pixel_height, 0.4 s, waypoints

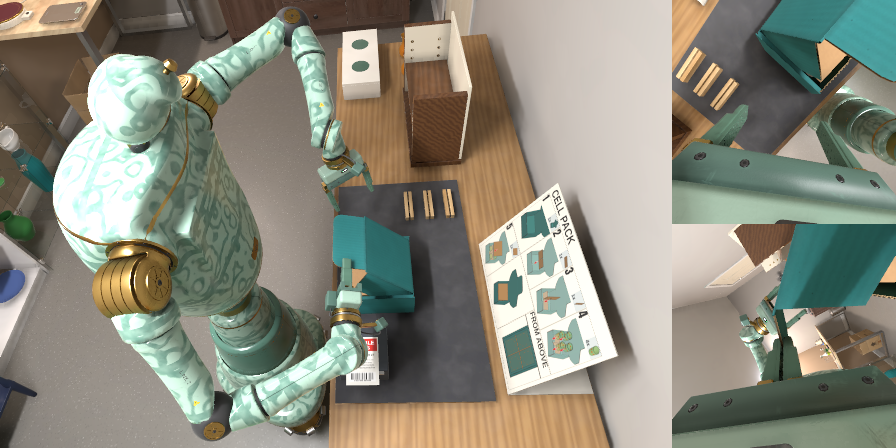R -85 924 536, 1 0 100, -30 95 1, 2. L -68 962 768, 22 96 -18, -88 11 -47, 96. Base. Camera 1158, -10 81 58, 99 12 0

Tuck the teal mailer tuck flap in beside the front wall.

R345269210499500450498 L360196229523546512500 B500500500
